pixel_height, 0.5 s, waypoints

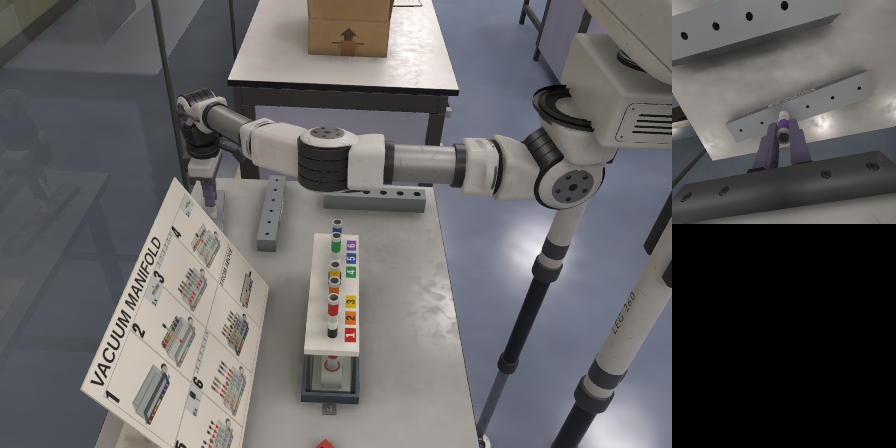R -251 757 991, 0 100 0, -3 0 -100, 14. Base. Camera 827, 2 64 77, 100 -3 0

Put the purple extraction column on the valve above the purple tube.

R211162171500500500486
